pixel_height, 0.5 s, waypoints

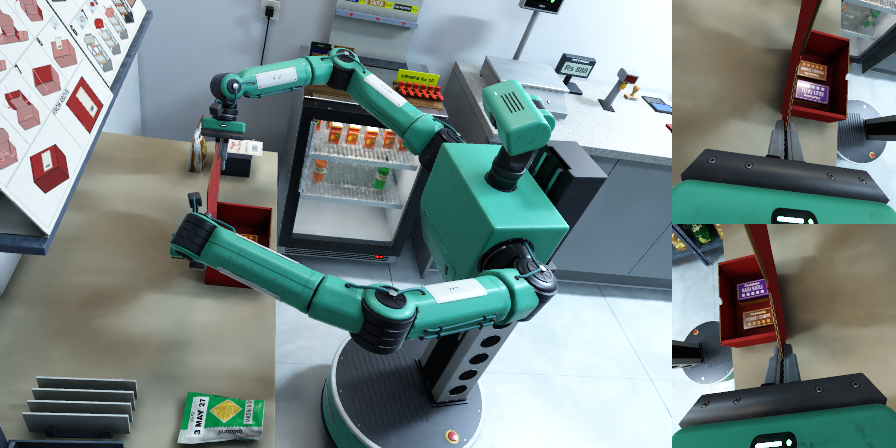R -141 887 1156, 4 83 -56, -100 2 -4, 2. L -124 885 821, -2 83 56, 100 -2 6, 2. Base. Camera 1052, 13 66 74, 98 -20 0

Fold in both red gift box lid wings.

R222166164501518500498 L206254165499483500498 B500500500
